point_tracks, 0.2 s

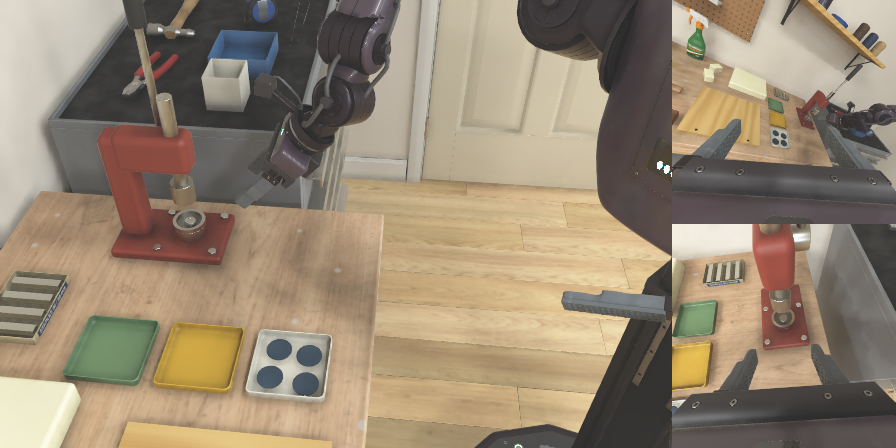R -127 -63 1000, -66 49 57, 14 -67 73, 70. L 179 118 515, -88 -7 48, 26 -91 34, 110. Camera 766, 0 -74 -68
0: (300.8, 136.4, 0.931)
1: (243.1, 200.5, 0.967)
2: (257.1, 163.2, 1.033)
10: (749.7, 406.9, 0.457)
11: (578.7, 296.0, 0.537)
12: (555.1, 461.9, 0.493)

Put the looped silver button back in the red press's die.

done
